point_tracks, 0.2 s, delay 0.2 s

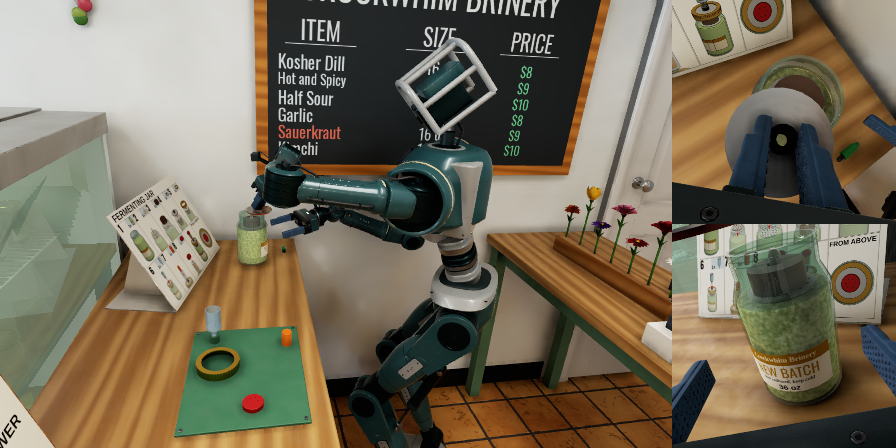R -190 13 1477, -89 26 -38, -45 -34 83, 110. L -242 -63 1364, -51 62 60, 58 -27 77, 20. Base. Camera 1454, 5 -93 -36
0: (311.2, 217.6, 1.522)
1: (285.8, 233.7, 1.423)
2: (272.5, 220.5, 1.531)
10: (274.0, 176.6, 1.293)
11: (262.2, 201.4, 1.380)
12: (253.1, 204.4, 1.349)
base: (0.000, 0.000, 0.000)

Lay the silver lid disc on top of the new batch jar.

10: (274.1, 177.0, 1.307)
11: (260.7, 201.9, 1.388)
12: (256.1, 203.3, 1.373)
